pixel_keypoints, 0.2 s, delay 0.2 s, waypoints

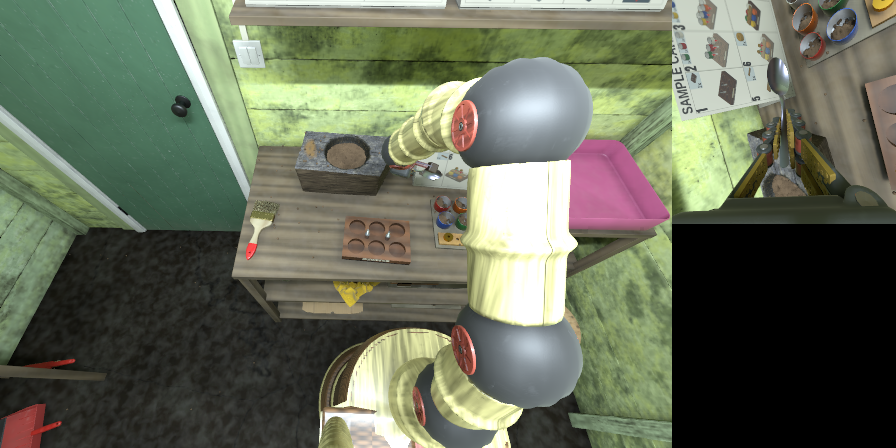R 241 -184 943, 33 -4 94, -29 95 14, 8. Base. Head 2 60. Camera 1716, 0 -50 -86

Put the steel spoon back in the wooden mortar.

R554396512559405513559413508 B500500500
